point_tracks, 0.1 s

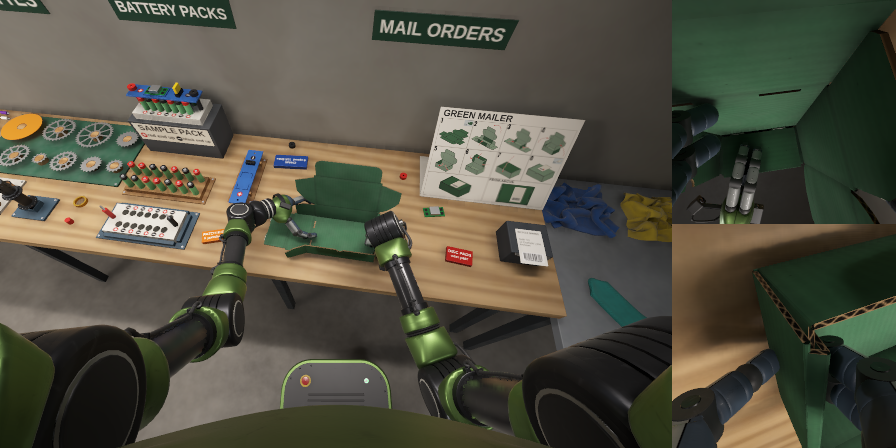R 126 59 931, -24 10 97, -93 -30 -20, 6, tips 0 -11 147, 12 11 147, -12 15 145. L -72 -14 976, 84 29 45, 17 -94 29, 88, tips 0 53 145, 12 -52 147, -12 -52 147. Base. Head 0 60. Camera 878, 0 -50 -87
0: (391.6, 240.1, 0.815)
1: (379.3, 243.1, 0.934)
2: (371.6, 240.6, 0.929)
3: (0.000, -0.011, 0.147)
4: (0.012, 0.011, 0.147)
5: (-0.012, 0.015, 0.145)
10: (279.1, 207.0, 0.922)
11: (316.3, 203.5, 0.992)
12: (309.9, 234.4, 0.960)
13: (0.000, 0.053, 0.145)
14: (0.012, -0.052, 0.147)
15: (-0.012, -0.052, 0.147)
base: (0.000, 0.000, 0.000)
head: (0.001, 1.050)

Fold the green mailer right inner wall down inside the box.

0: (391.9, 240.4, 0.817)
1: (378.5, 243.0, 0.935)
2: (372.7, 241.1, 0.931)
3: (0.000, 0.006, 0.140)
4: (0.012, -0.006, 0.139)
5: (-0.012, 0.001, 0.139)
10: (279.2, 205.9, 0.921)
11: (316.1, 202.5, 0.994)
12: (309.4, 233.8, 0.962)
14: (0.012, -0.055, 0.147)
